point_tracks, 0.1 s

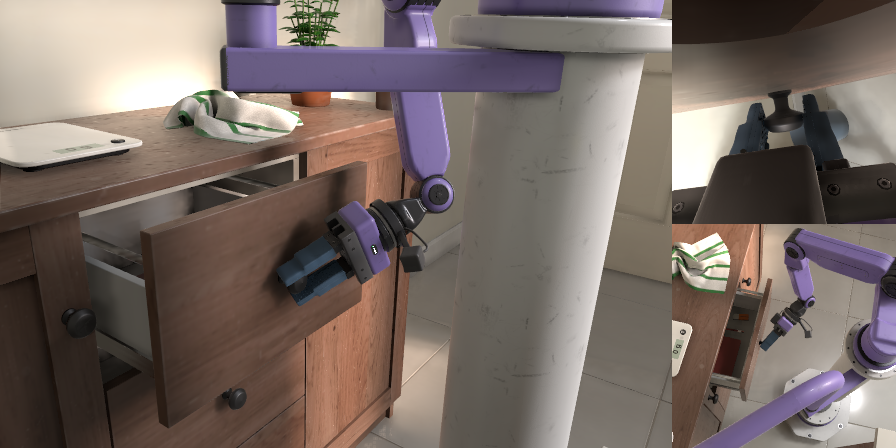R -52 76 731, -83 53 -15, 29 66 69, 34. Camera 980, 2 -94 -34
0: (371.5, 232.6, 0.749)
1: (286.8, 269.9, 0.713)
2: (301.3, 294.6, 0.750)

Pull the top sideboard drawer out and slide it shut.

0: (403.6, 240.7, 0.724)
1: (322.2, 288.5, 0.698)
2: (327.2, 297.8, 0.712)
